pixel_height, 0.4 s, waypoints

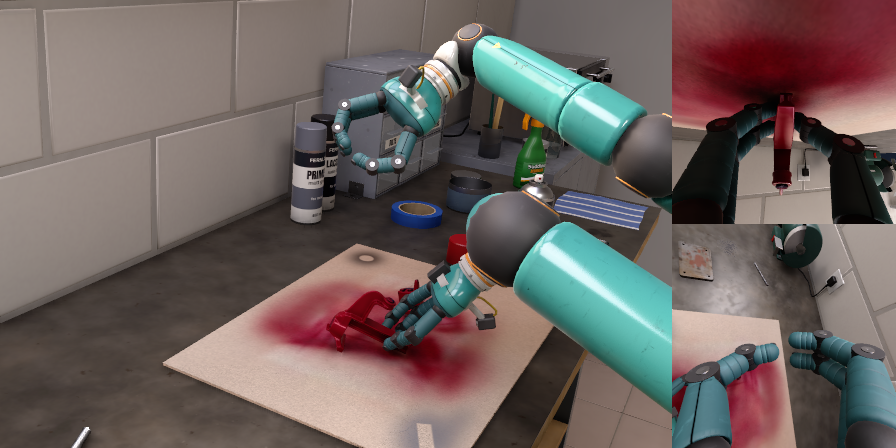R 34 264 963, -72 60 -35, -69 -52 51, 9, tips 0 -13 130, 12 12 130, -12 13 131. L 122 529 962, -67 74 6, -9 0 -100, 12, tips 0 15 146, 12 -13 147, -12 -15 147. Camera 557, 3 35 94, 100 -7 0

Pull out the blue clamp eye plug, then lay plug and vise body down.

R346155294500500500501t500500500i500500501m500500500 L392336028500500500488t500474487i500521491m500519492
